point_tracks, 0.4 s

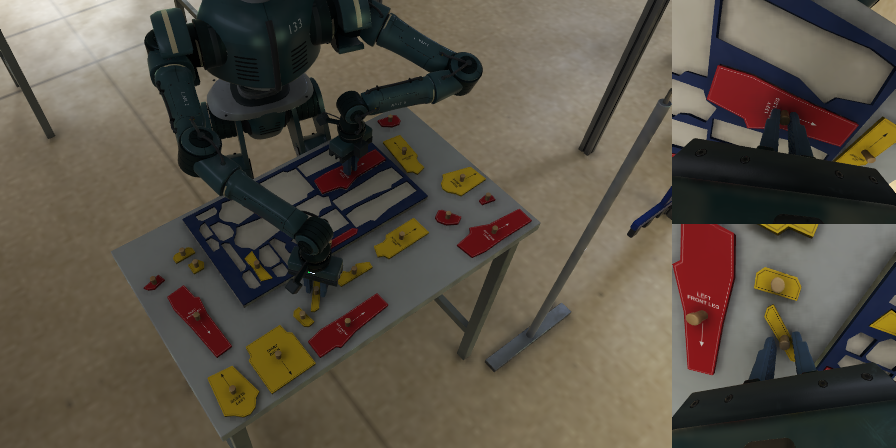R -44 148 1359, 0 60 80, -96 -24 17, 24. L 38 -147 1566, 0 61 79, 70 -56 43, 13. Base. Camera 1998, 0 -60 -80
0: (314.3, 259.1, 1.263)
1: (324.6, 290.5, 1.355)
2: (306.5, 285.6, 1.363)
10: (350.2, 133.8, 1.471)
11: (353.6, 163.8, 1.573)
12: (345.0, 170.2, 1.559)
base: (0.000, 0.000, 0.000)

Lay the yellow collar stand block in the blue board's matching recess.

0: (314.2, 259.7, 1.264)
1: (319.6, 289.7, 1.359)
2: (311.3, 287.4, 1.362)
10: (350.2, 135.3, 1.475)
11: (351.9, 166.3, 1.575)
12: (346.5, 170.3, 1.566)
